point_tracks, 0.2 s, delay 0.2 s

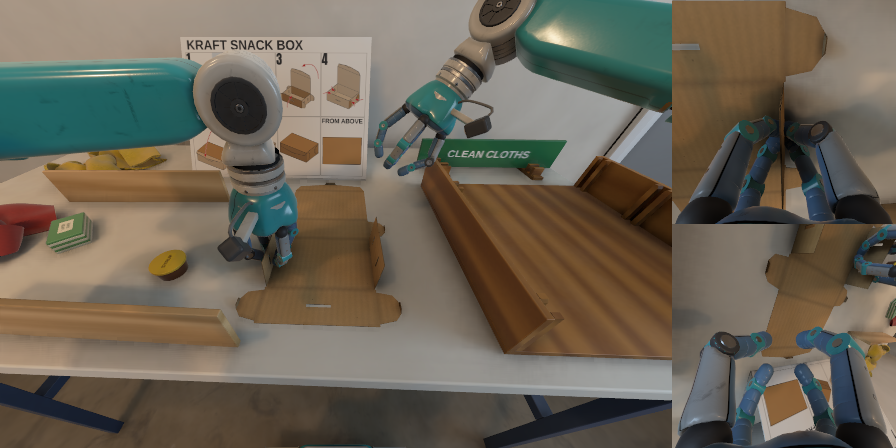R 99 -112 394, -55 68 49, -76 -65 6, 36, tips 0 -24 123, 24 0 123, 0 24 123, -24 0 123. L -95 49 340, -5 76 64, -73 41 -54, 0, tips 0 5 122, 7 0 121, 0 -6 121, -6 0 122. Base. Head 0 40. Camera 1068, 0 -77 -64
0: (444.7, 94.0, 0.336)
1: (403.4, 169.6, 0.393)
2: (379.0, 149.6, 0.396)
3: (0.000, -0.024, 0.123)
4: (0.024, 0.000, 0.123)
5: (0.000, 0.024, 0.123)
6: (-0.024, 0.000, 0.123)
10: (259.6, 186.5, 0.263)
11: (266.8, 258.4, 0.335)
12: (278.4, 252.0, 0.346)
13: (0.000, 0.005, 0.122)
14: (0.007, 0.000, 0.121)
15: (0.000, -0.006, 0.121)
16: (-0.006, 0.000, 0.122)
base: (0.000, 0.000, 0.000)
head: (-0.001, 0.700)

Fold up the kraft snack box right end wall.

0: (432.5, 90.9, 0.361)
1: (397.7, 163.8, 0.414)
2: (373.3, 145.9, 0.414)
4: (0.025, 0.000, 0.123)
5: (0.000, 0.025, 0.123)
10: (266.6, 190.3, 0.256)
11: (273.6, 259.8, 0.332)
12: (284.1, 252.0, 0.344)
13: (-0.001, -0.017, 0.105)
14: (-0.017, 0.004, 0.102)
15: (-0.003, 0.018, 0.102)
16: (0.019, 0.004, 0.104)
